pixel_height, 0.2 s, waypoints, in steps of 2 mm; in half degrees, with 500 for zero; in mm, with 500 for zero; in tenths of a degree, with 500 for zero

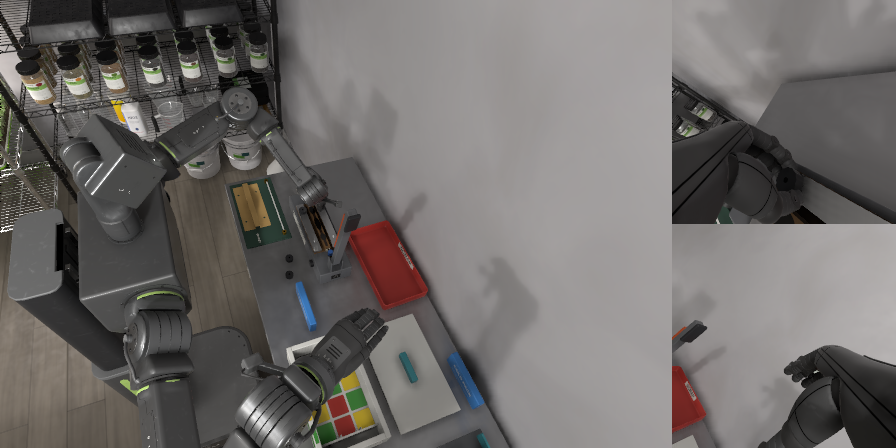R 66 636 244, 33 87 37, 57 -50 65, 81, tips 13 -10 103, 18 89 104, 3 90 105, -11 90 102, -24 88 86. L 22 1044 845, 0 100 -1, -17 -1 -99, 16, tips 12 -26 104, 21 -54 105, 5 -55 105, -8 -35 47, -18 -35 43. Base. Camera 1978, 5 80 59, 100 -7 0

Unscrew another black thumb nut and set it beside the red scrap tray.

R350338671500500500500 L320203471502489500485t503482494i497511496m500512494r500500500l500500500 B500500500
